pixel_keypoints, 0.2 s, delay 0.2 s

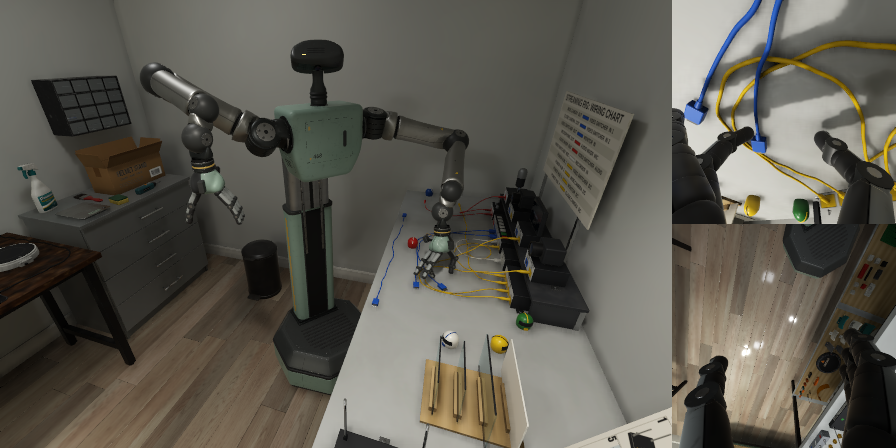R -359 -19 951, 2 88 47, 100 -5 6, 126, tips 0 -75 145, 23 74 147, 0 74 147, -23 74 147. L 402 184 1217, 6 98 19, 91 -13 38, 68, tips 0 44 143, 23 -103 129, 0 -42 144, -23 -102 129. Base. Camera 764, -2 -89 -46

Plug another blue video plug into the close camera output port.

R371432500354491500404487500i500500500m500500500r500500500 L604526476610570473598575481t500486486i500500500m500516487r500499500 B500500500
